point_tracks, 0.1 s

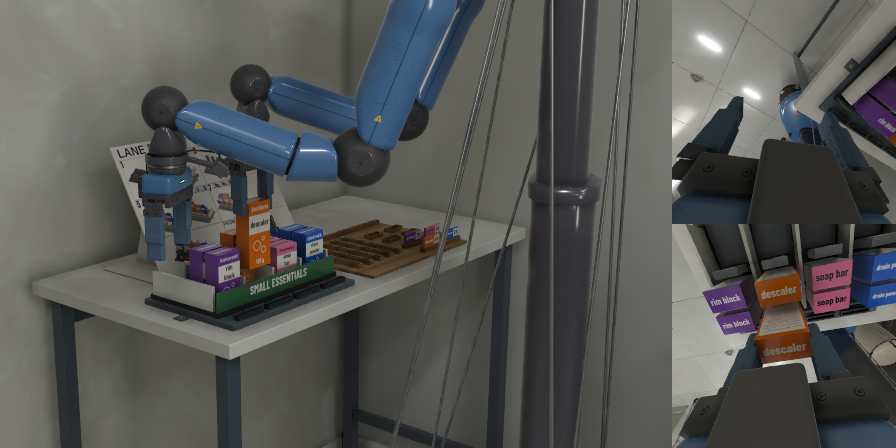R -155 -35 1949, -1 97 25, 63 -19 75, 56. L -273 34 1726, -1 97 25, 26 -24 94, 94. Base. Camera 640, 0 -97 -25
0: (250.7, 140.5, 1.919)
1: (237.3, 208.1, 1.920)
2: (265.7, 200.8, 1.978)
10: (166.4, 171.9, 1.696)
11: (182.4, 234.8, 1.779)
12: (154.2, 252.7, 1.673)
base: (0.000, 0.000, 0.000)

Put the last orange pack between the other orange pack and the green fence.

0: (250.1, 143.4, 1.920)
1: (238.3, 210.5, 1.924)
2: (263.6, 203.9, 1.976)
10: (167.2, 171.3, 1.696)
11: (183.2, 234.3, 1.780)
12: (155.0, 252.1, 1.673)
